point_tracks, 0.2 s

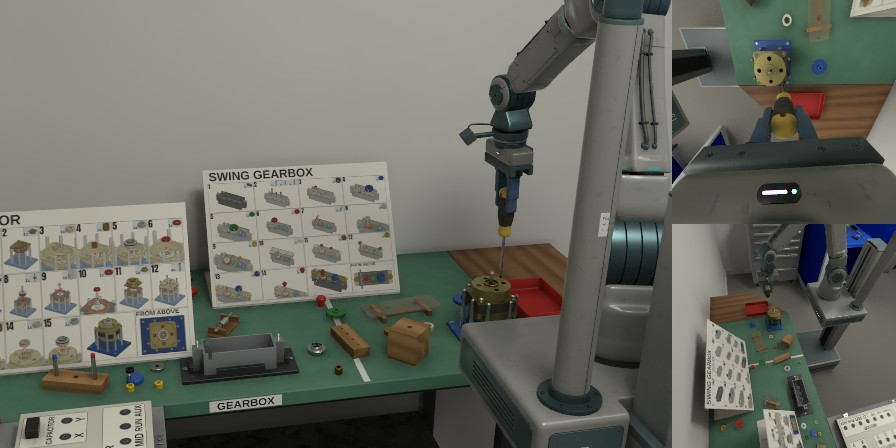R 338 -42 1716, 2 93 37, -31 -35 89, 31. Base. Camera 846, 2 -93 -36
0: (508.4, 143.8, 1.671)
1: (511.2, 206.2, 1.693)
2: (498.9, 197.8, 1.739)
base: (0.000, 0.000, 0.000)

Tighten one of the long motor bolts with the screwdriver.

0: (510.4, 143.8, 1.668)
1: (514.6, 204.3, 1.702)
2: (496.6, 199.0, 1.728)
